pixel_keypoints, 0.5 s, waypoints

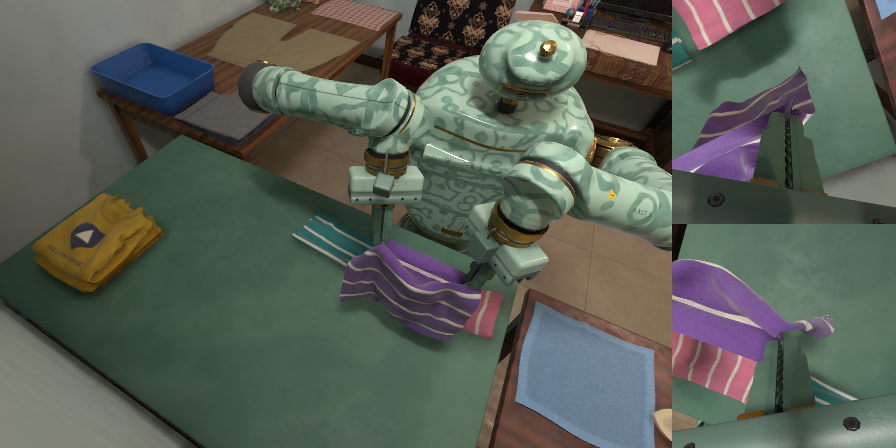R 75 22 623, -2 87 50, -100 2 -6, 2. L 222 88 578, -10 66 75, 32 73 -60, 2. Base. Camera 1541, 3 -64 -77

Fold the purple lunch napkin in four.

R551426540553517543538517542 L668509554638585549633572543 B500500500
